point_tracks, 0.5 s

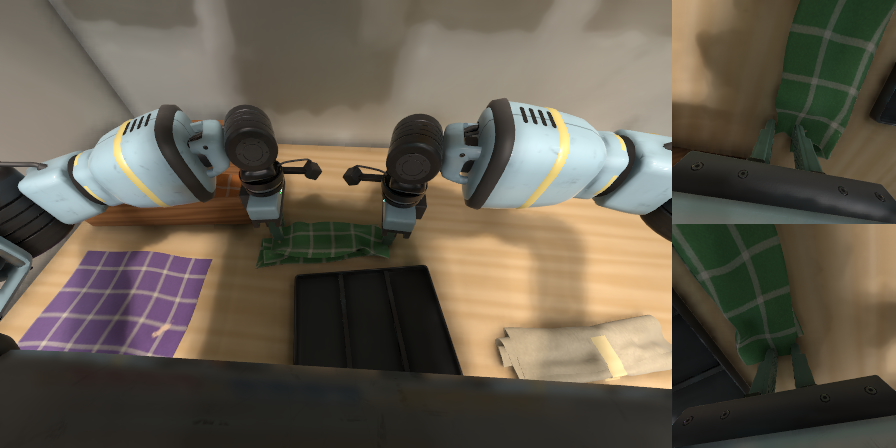R 106 20 492, 0 57 82, 14 -81 57, 20. L -121 9 502, 0 63 78, 6 78 -63, 25. Base. Head 3 55. Camera 429, 0 -57 -82
0: (399.4, 193.3, 0.393)
1: (386.5, 241.0, 0.480)
2: (386.8, 224.7, 0.503)
10: (264.2, 184.2, 0.408)
11: (276.7, 235.7, 0.488)
12: (278.6, 218.9, 0.516)
base: (0.000, 0.000, 0.000)
head: (0.053, 0.960)

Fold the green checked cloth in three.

0: (398.8, 195.4, 0.395)
1: (386.1, 241.2, 0.483)
2: (386.5, 227.6, 0.502)
10: (264.5, 187.2, 0.408)
11: (277.0, 236.7, 0.490)
12: (278.6, 223.4, 0.512)
head: (0.054, 0.959)
